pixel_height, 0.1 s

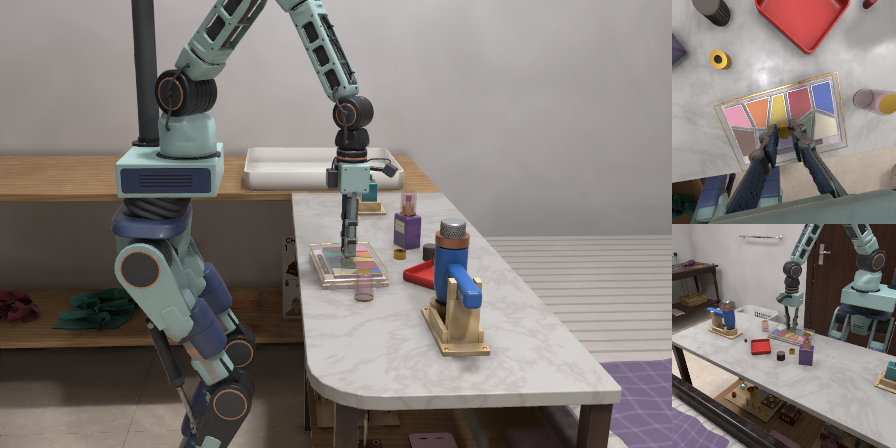R 34 478 1492, -1 100 -1, 17 -1 -99, 21. Base. Camera 537, 0 28 96, 100 -2 0

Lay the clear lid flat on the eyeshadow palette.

R347245057500500500535
